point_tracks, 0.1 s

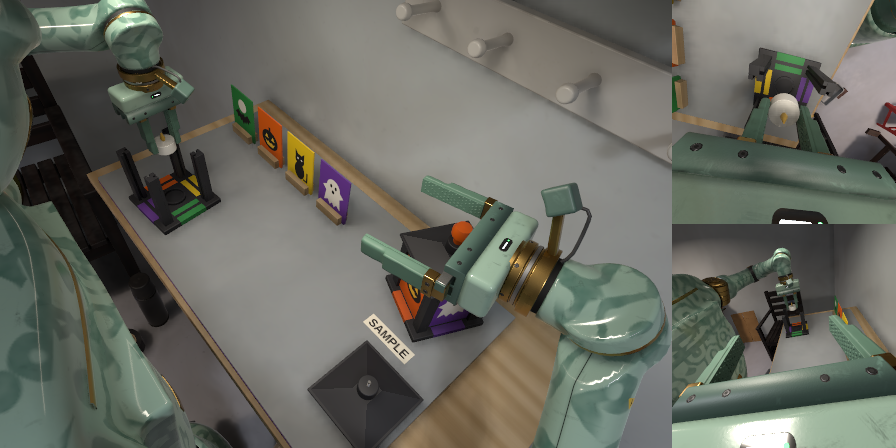R 75 -9 465, -78 -43 44, 62 -55 56, 110. L -314 -151 786, -6 66 75, -69 52 -51, 36. Base. Camera 695, 6 -65 -76
0: (511.4, 267.5, 0.411)
1: (369.4, 249.5, 0.429)
2: (433.7, 184.2, 0.501)
10: (144.7, 80.5, 0.695)
11: (148.9, 146.6, 0.772)
12: (176.2, 133.7, 0.800)
base: (0.000, 0.000, 0.000)

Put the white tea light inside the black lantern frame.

0: (511.5, 267.3, 0.412)
1: (369.5, 249.4, 0.429)
2: (433.8, 184.1, 0.501)
10: (135.4, 76.1, 0.701)
11: (141.2, 141.6, 0.778)
12: (166.6, 129.8, 0.805)
